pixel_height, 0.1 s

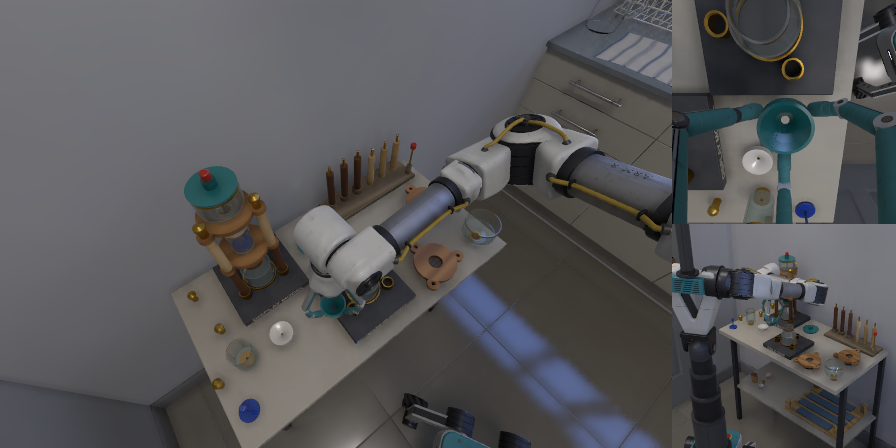R -37 709 258, -1 100 0, 10 0 -99, 53, tips 0 -31 199, 29 17 199, -29 17 199. Base. Camera 835, -3 83 56, 100 4 0

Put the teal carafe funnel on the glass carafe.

R349277165500499499486t500513497i482489495m517489495 B500500500
